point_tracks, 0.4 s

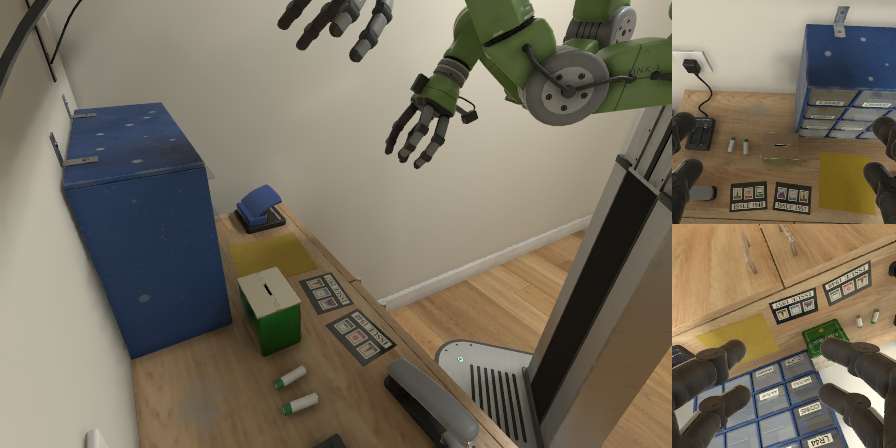R 130 -133 693, -49 86 16, 22 30 -93, 50, tips 18 -33 146, 18 33 146, -18 33 146, -18 -33 146. L -20 -233 448, -61 79 5, -51 -45 73, 120, tips 18 68 146, 18 -68 147, -18 -68 147, -18 68 147. Camera 1279, 2 -86 -51
0: (437.0, 95.4, 0.674)
1: (396.5, 151.1, 0.725)
2: (411.0, 155.5, 0.660)
3: (0.018, -0.033, 0.146)
4: (0.018, 0.033, 0.146)
5: (-0.018, 0.033, 0.146)
6: (-0.018, -0.033, 0.146)
10: (379.2, -47.8, 0.442)
11: (294.3, 29.9, 0.500)
12: (349.7, 37.3, 0.397)
13: (0.018, 0.068, 0.146)
14: (0.018, -0.068, 0.147)
15: (-0.018, -0.068, 0.147)
16: (-0.018, 0.068, 0.147)

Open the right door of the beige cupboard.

0: (436.3, 101.7, 0.680)
1: (396.1, 156.5, 0.731)
2: (410.5, 161.4, 0.666)
4: (0.018, 0.033, 0.147)
5: (-0.018, 0.033, 0.147)
6: (-0.018, -0.033, 0.147)
10: (378.3, -35.9, 0.448)
11: (294.5, 39.5, 0.505)
12: (349.1, 49.3, 0.403)
